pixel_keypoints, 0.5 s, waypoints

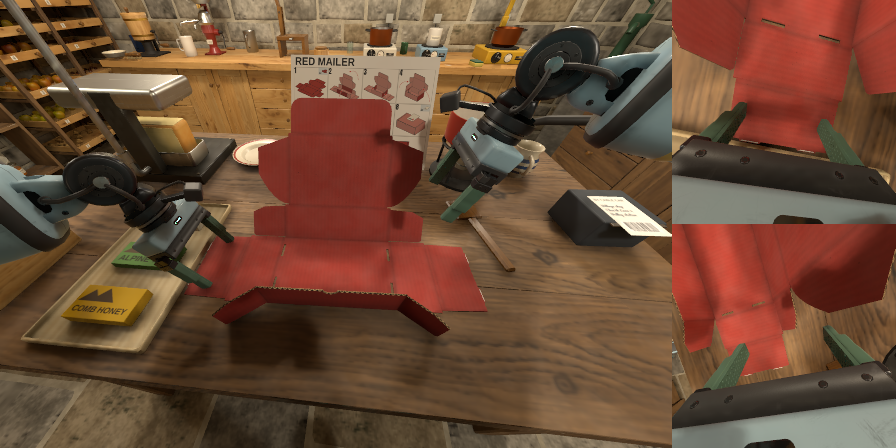R 198 -55 416, -32 65 69, 12 -70 71, 104. L -241 69 451, 43 65 63, -6 72 -69, 99. Base. Head 0 46. Camera 390, 0 -69 -72

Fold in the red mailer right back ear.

R637440657605539660580473599 L331500526369598518394521525 E501501
